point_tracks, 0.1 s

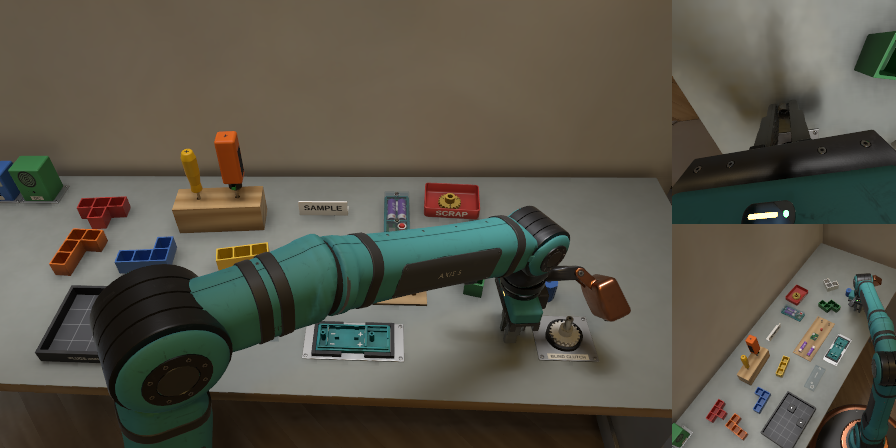R 305 189 988, 5 73 68, -1 -68 73, 16. Base. Camera 846, -5 -73 -68
0: (519.2, 285.3, 0.907)
1: (510.0, 338.3, 0.975)
2: (505.3, 321.8, 1.002)
base: (0.000, 0.000, 0.000)

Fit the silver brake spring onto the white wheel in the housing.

0: (526.3, 271.0, 0.882)
1: (516.0, 324.9, 0.953)
2: (511.8, 311.0, 0.975)
